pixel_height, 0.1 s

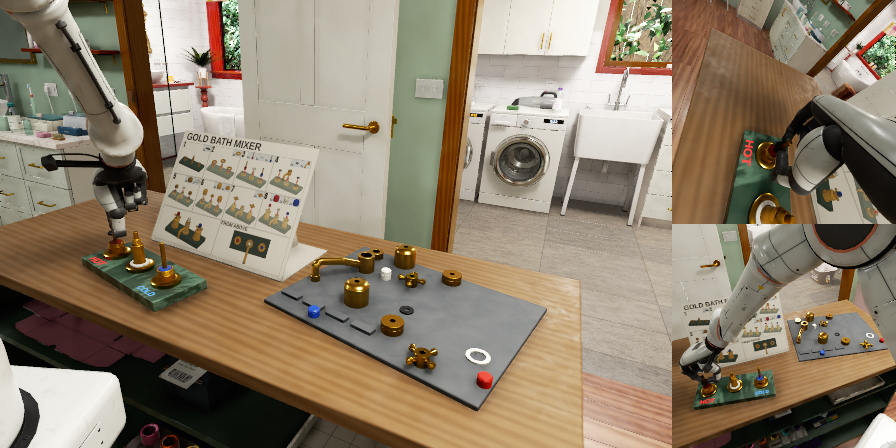R -484 389 917, 0 100 4, -51 -3 86, 7, tips 25 46 154, 26 85 156, 9 64 90, -14 61 80, -32 59 73. Base. Camera 464, 1 36 93, 100 -2 0

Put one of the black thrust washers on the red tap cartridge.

R118234070500500500493t501504498i501497498m500499500r500500500l501500500 B500500500
